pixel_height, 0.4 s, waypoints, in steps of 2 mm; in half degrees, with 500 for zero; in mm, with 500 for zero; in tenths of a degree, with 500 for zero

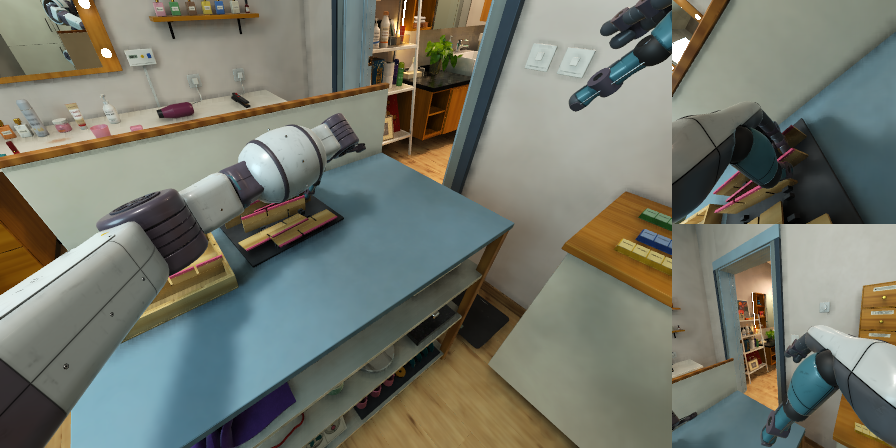R 344 70 417, -30 69 66, 57 -42 70, 119, tips 21 -14 152, 30 130 154, 6 130 155. L -101 488 760, -21 97 -8, 64 7 -76, 12, tips 21 -42 153, 30 -75 154, 6 -74 154. Base. Camera 1397, 0 63 77, 100 0 0

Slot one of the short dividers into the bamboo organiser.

Rt500500500i500500500m500500500 L303190455500501500489t501495500i500508500m500506500 B500500500
